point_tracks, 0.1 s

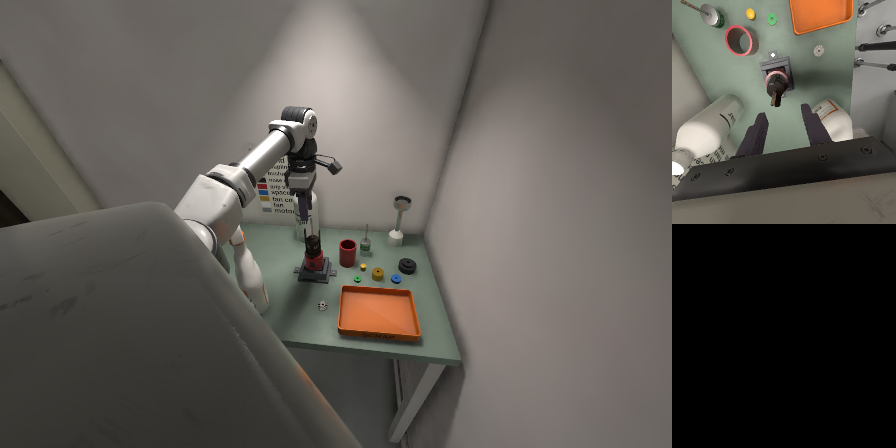R -82 -37 619, 0 82 57, -9 56 -82, 47. Base. Head 46 35. Camera 1479, 0 -82 -57
0: (302.0, 167.9, 0.551)
1: (307.7, 203.7, 0.647)
2: (303.0, 216.2, 0.592)
base: (0.000, 0.000, 0.000)
head: (0.805, 0.610)

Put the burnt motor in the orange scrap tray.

0: (307.3, 177.3, 0.580)
1: (311.9, 210.1, 0.676)
2: (307.8, 222.7, 0.622)
